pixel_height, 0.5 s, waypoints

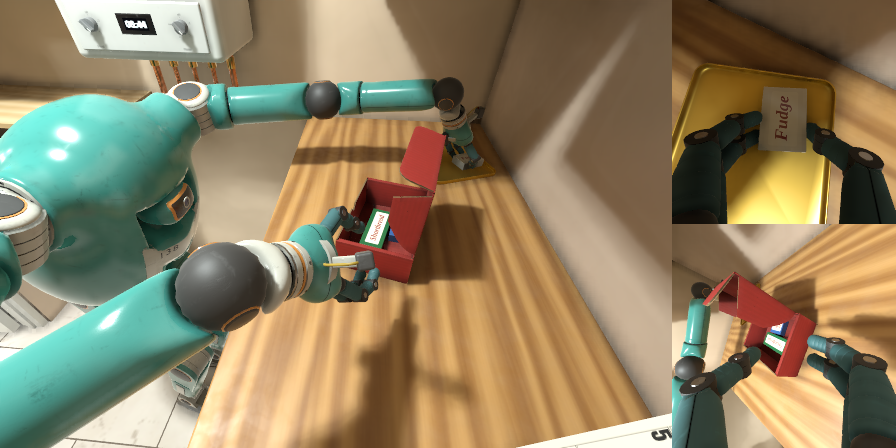R 40 335 317, 57 51 65, 17 70 -69, 51, tips 0 -35 145, 12 34 146, -12 33 146. L 372 458 800, 48 85 23, 38 4 -92, 44, tips 0 30 145, 12 -31 147, -12 -31 146. Base. Camera 492, 1 66 75, 100 -1 0

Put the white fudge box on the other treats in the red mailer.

R360250157500500500501t500500500i500500500m500500500 L446148076500512500485t500481494i500517496m500516496 B500500500
